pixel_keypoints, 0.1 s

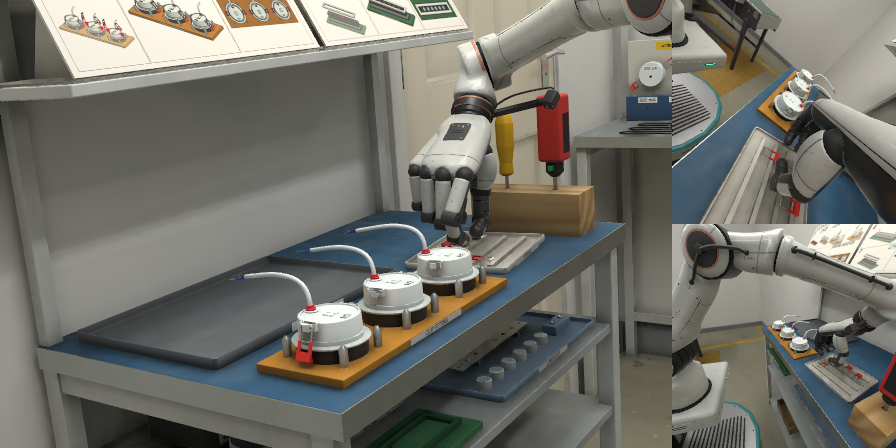R 196 30 1351, 6 98 18, -52 18 -84, 14, tips 24 42 154, 25 91 156, 9 61 105, -14 57 94, -30 56 84. Base. Camera 372, -9 -97 -22

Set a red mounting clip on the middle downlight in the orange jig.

R629412500636528499628534501t500500500i500500500m500500500r500500499l501500499 B500500500
